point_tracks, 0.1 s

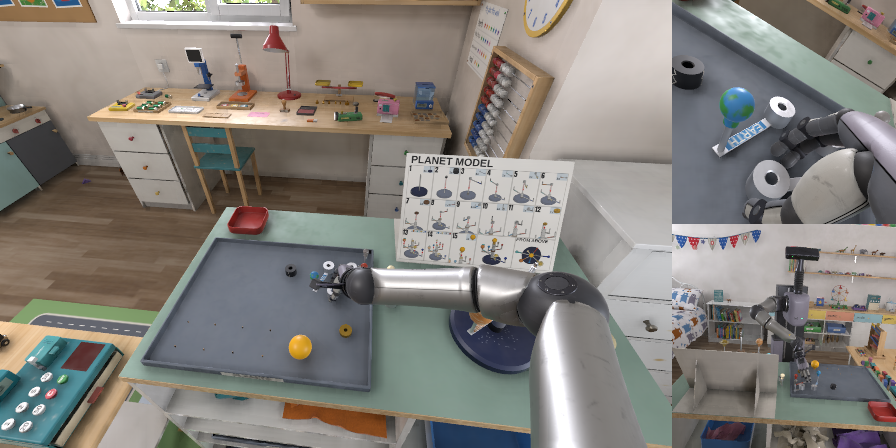R -6 165 744, -37 66 65, 16 -65 75, 39, tips 13 14 104, 20 65 105, 5 66 105, -9 34 55. Base. Head -8 41. Camera 1440, 0 -76 -66
0: (352.1, 261.2, 0.666)
1: (330.5, 298.6, 0.722)
2: (334.5, 279.5, 0.766)
3: (0.013, 0.014, 0.104)
4: (0.020, 0.065, 0.105)
5: (0.005, 0.066, 0.105)
6: (-0.009, 0.034, 0.055)
base: (0.000, 0.000, 0.000)
head: (-0.139, 0.714)

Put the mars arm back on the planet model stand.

0: (352.1, 262.3, 0.667)
1: (330.6, 299.6, 0.724)
2: (334.7, 280.3, 0.768)
3: (0.013, 0.013, 0.104)
5: (0.005, 0.065, 0.105)
